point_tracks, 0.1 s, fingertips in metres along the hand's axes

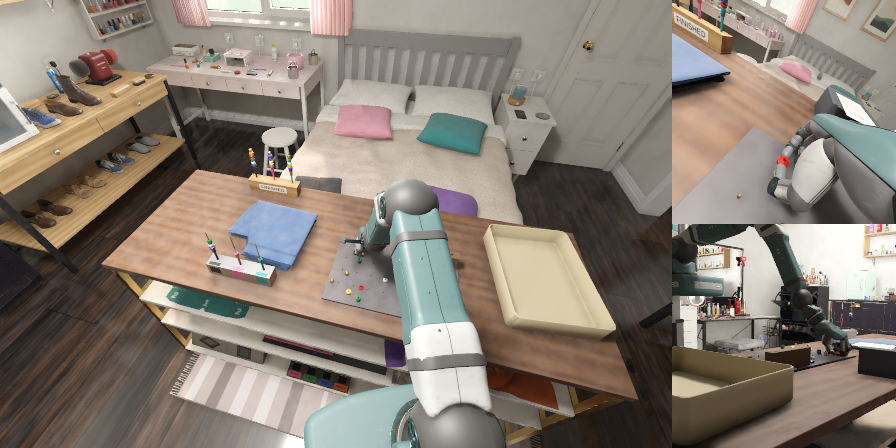R 78 90 1104, -25 62 74, 25 -70 67, 4, tips 18 32 106, 18 58 108, 6 44 68. Base. Head -8 47. Camera 1677, 0 -70 -72
0: (366.4, 227.6, 1.014)
1: (355.2, 249.5, 1.096)
2: (356.5, 244.7, 1.112)
3 thumb: (0.018, 0.032, 0.106)
4 index: (0.018, 0.058, 0.108)
5 middle: (0.006, 0.044, 0.068)
base: (0.000, 0.000, 0.000)
head: (-0.141, 0.813)

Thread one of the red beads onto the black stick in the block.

0: (366.4, 223.8, 1.001)
1: (355.1, 245.9, 1.084)
2: (356.1, 241.9, 1.097)
3 thumb: (0.018, 0.035, 0.104)
4 index: (0.020, 0.050, 0.104)
5 middle: (0.006, 0.044, 0.066)
base: (0.000, 0.000, -0.001)
